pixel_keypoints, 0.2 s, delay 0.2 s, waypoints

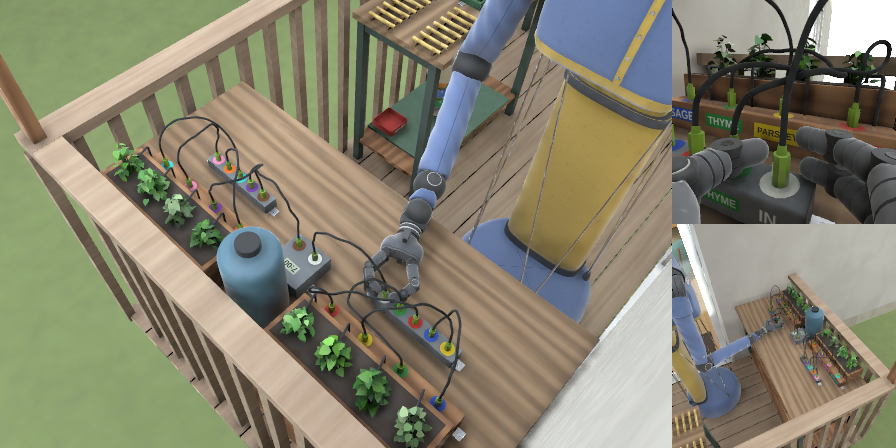R 119 172 1490, -39 77 -51, -92 -32 23, 26, tips 0 -26 170, 15 19 170, -15 26 172. Base. Camera 2195, 0 -58 -81

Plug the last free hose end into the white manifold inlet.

R562546499564614494527594502t500471505i500528508m500521507 B500500500
